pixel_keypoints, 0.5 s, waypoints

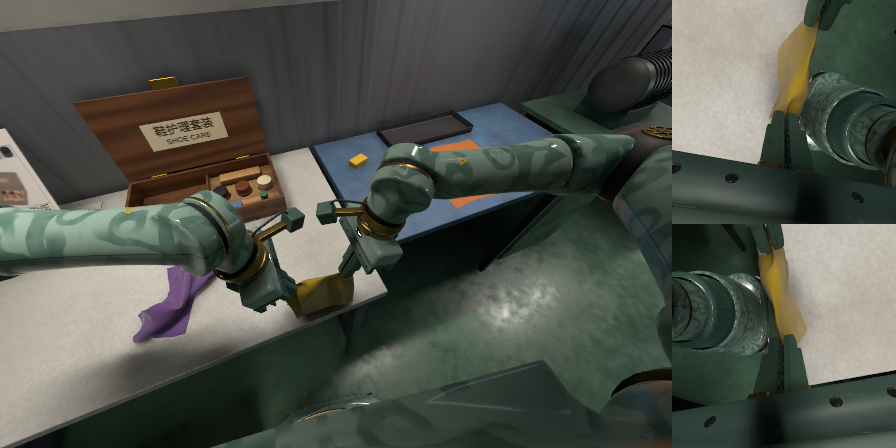R 20 84 458, -34 68 65, -37 -73 57, 3. L -84 110 439, 30 48 83, 38 74 -56, 2. Base. Head -12 52. Camera 1348, 0 -61 -79

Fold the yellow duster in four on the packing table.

R552521404521595423516581417 L416584393459624419456609415 B500500500 E500500
